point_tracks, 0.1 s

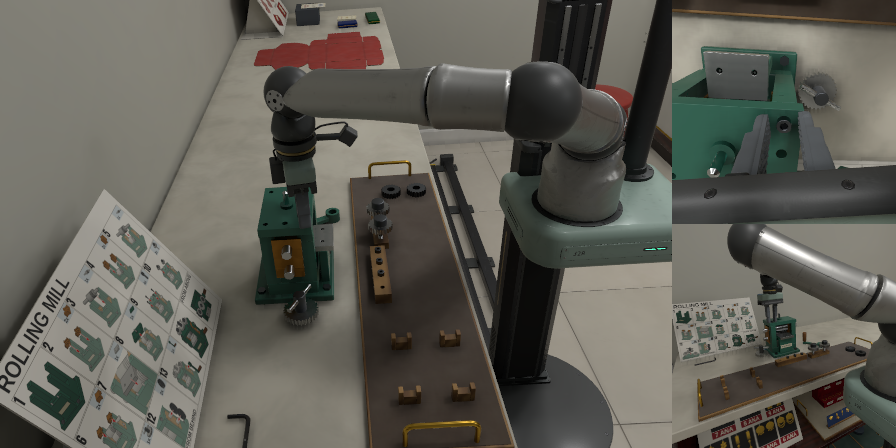R -56 -14 984, 7 83 55, 16 54 -83, 24. Base. Camera 718, -7 -83 -56
0: (295.4, 152.6, 0.918)
1: (301.3, 208.1, 1.002)
2: (304.1, 221.6, 0.966)
base: (0.000, 0.000, 0.000)

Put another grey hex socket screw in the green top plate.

0: (295.5, 149.6, 0.915)
1: (301.3, 205.5, 1.000)
2: (304.4, 218.9, 0.964)
